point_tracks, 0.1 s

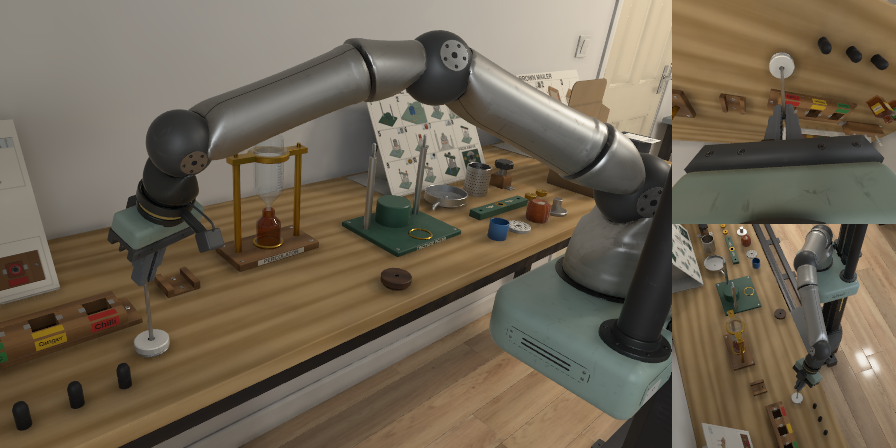R -268 69 719, -40 72 56, -52 32 -79, 5. Camera 1353, 6 -91 -42
0: (161.4, 208.8, 0.651)
1: (150.1, 269.0, 0.728)
2: (135.8, 276.0, 0.709)

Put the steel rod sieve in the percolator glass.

0: (161.4, 203.9, 0.649)
1: (148.7, 265.4, 0.725)
2: (137.0, 271.1, 0.709)
